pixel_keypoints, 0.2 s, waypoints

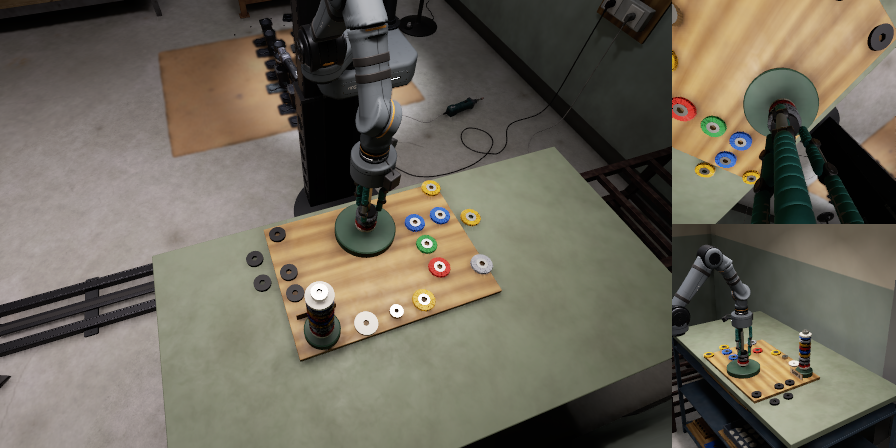R 81 -41 975, 0 56 83, -98 15 -11, 47. Base. Camera 914, 0 -56 -83

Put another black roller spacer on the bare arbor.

R534430502545472502516479501
